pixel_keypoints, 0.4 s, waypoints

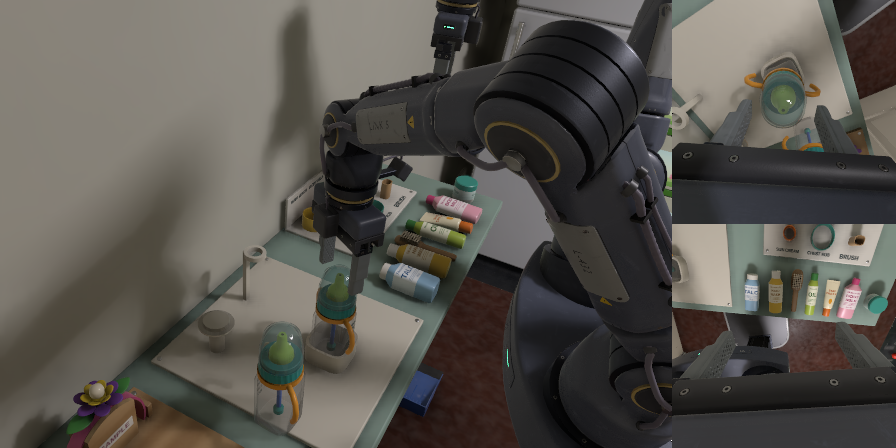R 178 -238 947, -9 83 56, 28 -52 81, 110. L 7 66 803, -9 82 56, 52 52 -68, 68. Camera 676, 9 -82 -56

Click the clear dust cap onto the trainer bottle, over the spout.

R617181500597309500607273500 L532405437
